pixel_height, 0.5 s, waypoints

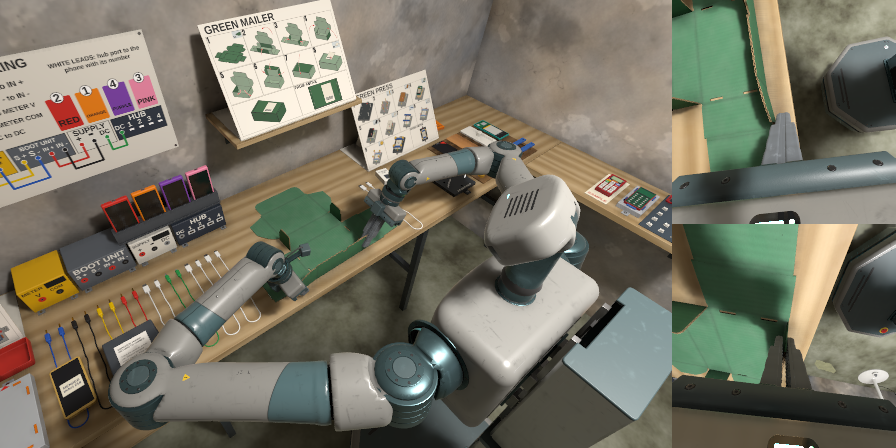R 112 912 817, -38 90 -19, 60 9 -79, 6. L -74 917 632, 29 91 31, 60 8 -79, 0. Base. Camera 951, 2 71 70, 100 -2 0

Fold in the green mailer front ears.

R364241040500500500494 L300275038501500500515 B500500500
